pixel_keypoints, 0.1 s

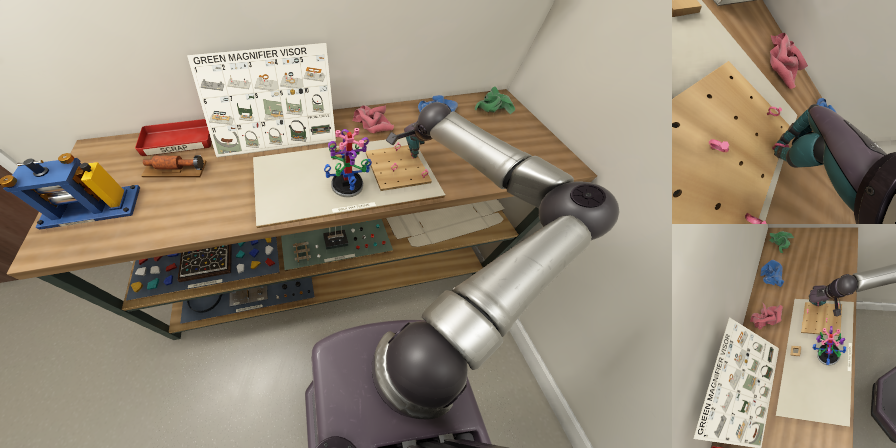R 256 -234 894, 27 51 82, -20 -80 56, 0, tips 15 40 125, 17 52 126, 6 44 74, -10 40 66, -21 40 59. Base. Camera 642, 0 -57 -82

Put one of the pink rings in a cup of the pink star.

R576338476579389476575380482t501510496i502489496m500500497r500500497l500500497 B500500500
